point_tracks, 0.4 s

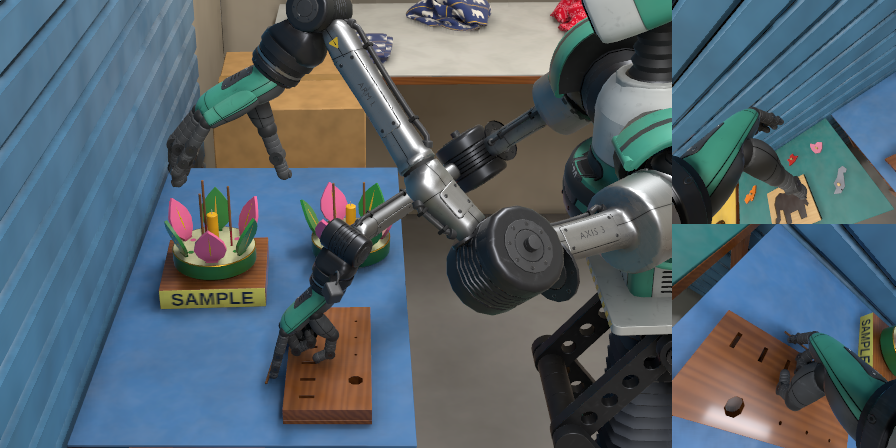R -32 226 1734, 28 87 41, -96 21 21, 26, tips 18 41 105, 22 118 118, 7 45 64, -10 42 58, -21 41 53. L -120 -63 1253, 1 88 47, 100 1 -3, 96, tips 15 12 123, 21 -106 124, 4 -106 125, -13 -107 122, -28 -104 102. Base. Camera 1831, -1 -89 -47
0: (293.4, 300.9, 1.685)
1: (328.8, 361.1, 1.729)
2: (301.9, 366.2, 1.739)
3: (0.018, 0.041, 0.105)
4: (0.022, 0.118, 0.118)
5: (0.007, 0.045, 0.064)
6: (-0.010, 0.042, 0.058)
7: (-0.021, 0.041, 0.053)
10: (226.2, 70.2, 1.197)
11: (281.7, 168.9, 1.251)
12: (182.0, 168.3, 1.255)
13: (0.015, 0.012, 0.123)
14: (0.021, -0.106, 0.124)
15: (0.004, -0.106, 0.125)
16: (-0.013, -0.107, 0.122)
17: (-0.028, -0.104, 0.102)
base: (0.000, 0.000, 0.000)

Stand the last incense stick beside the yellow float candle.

0: (284.2, 301.4, 1.685)
1: (319.4, 361.6, 1.730)
2: (293.3, 366.3, 1.740)
3: (0.017, 0.040, 0.105)
4: (0.022, 0.115, 0.120)
6: (-0.010, 0.043, 0.057)
7: (-0.021, 0.041, 0.052)
10: (226.3, 70.2, 1.197)
11: (281.8, 168.8, 1.251)
12: (182.1, 168.2, 1.255)
